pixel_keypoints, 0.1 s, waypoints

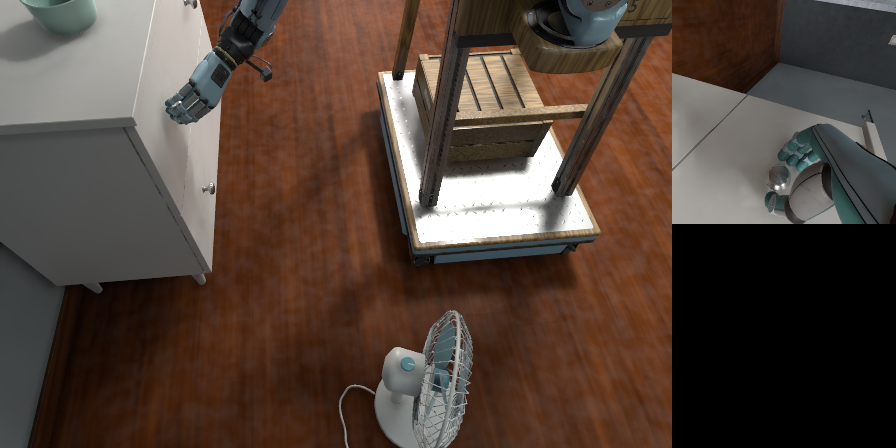R -342 -257 999, -88 32 36, 10 85 -53, 42, tips 15 20 125, 21 76 125, 4 77 125, -12 76 122, -28 77 109. Camera 1307, 0 -53 -85

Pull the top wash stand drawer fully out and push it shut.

R387292500346313498343340502t500500499i500491500m500491500r500491500l500490500
